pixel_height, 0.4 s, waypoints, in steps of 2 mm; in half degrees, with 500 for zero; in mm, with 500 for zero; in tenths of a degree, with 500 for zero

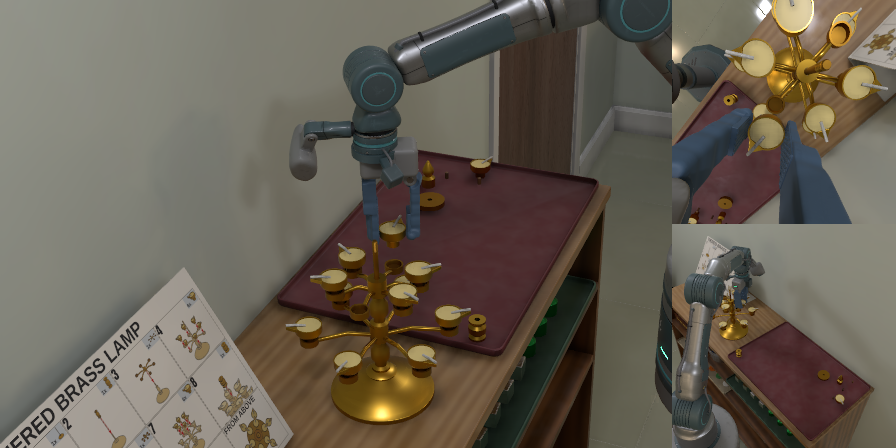R 10 873 1430, -1 100 -1, -100 -1 0, 39. Base. Camera 1961, -3 51 86, 100 6 0

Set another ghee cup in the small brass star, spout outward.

R379248537502499499461 B500500500
